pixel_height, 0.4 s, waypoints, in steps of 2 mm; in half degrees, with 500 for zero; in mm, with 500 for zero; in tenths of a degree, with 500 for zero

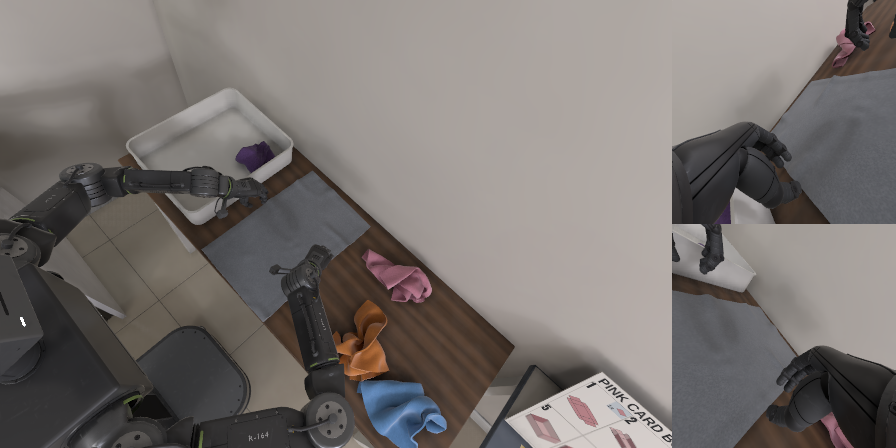R 56 943 356, 7 99 13, 42 -15 90, 25, tips 12 21 104, 18 58 105, 3 58 105, -11 59 102, -23 61 92. L -129 942 538, 13 99 7, -89 15 -43, 25, tips 12 -21 104, 18 -58 105, 3 -59 105, -11 -59 102, -23 -61 92. Base. Camera 1828, 11 89 45, 99 -13 0

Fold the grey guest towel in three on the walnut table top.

R271306432491463503505t500497500i500502500m500503500r500503500l500503500 L206235433496537508505t500503500i500497500m500498500r500497500l500498500 B500500500
